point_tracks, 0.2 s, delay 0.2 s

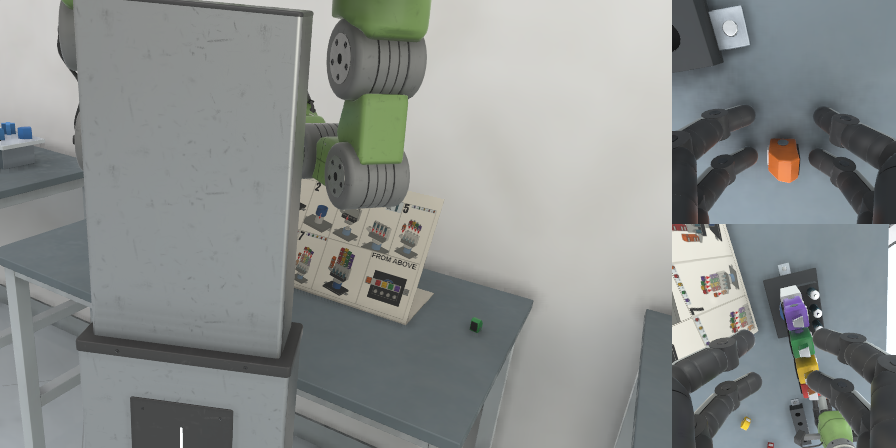R -161 -96 1350, -12 93 35, -63 20 -75, 42, tips 19 -29 146, 18 29 147, -18 26 146, -18 -26 146. L -465 93 1520, -8 93 36, 77 29 -57, 42, tips 18 29 146, 18 -29 146, -18 -29 146, -18 28 146. Base. Camera 1442, 9 -93 -35
0: (267.6, 127.5, 1.309)
1: (273.0, 178.2, 1.373)
2: (253.1, 182.2, 1.327)
3: (0.019, -0.029, 0.146)
4: (0.018, 0.029, 0.147)
5: (-0.018, 0.026, 0.146)
6: (-0.018, -0.026, 0.146)
10: (149.7, 215.2, 1.478)
11: (158.4, 263.6, 1.503)
12: (143.6, 255.7, 1.538)
13: (0.018, 0.029, 0.146)
14: (0.018, -0.029, 0.146)
15: (-0.018, -0.029, 0.146)
16: (-0.018, 0.028, 0.146)
base: (0.000, 0.000, 0.000)

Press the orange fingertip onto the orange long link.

0: (325.1, 139.5, 1.293)
1: (333.2, 192.9, 1.342)
2: (305.8, 191.6, 1.330)
3: (0.019, -0.028, 0.146)
5: (-0.018, 0.028, 0.146)
6: (-0.018, -0.029, 0.147)
10: (150.1, 215.1, 1.477)
11: (158.7, 263.5, 1.502)
12: (143.8, 255.5, 1.538)
16: (-0.018, 0.029, 0.146)
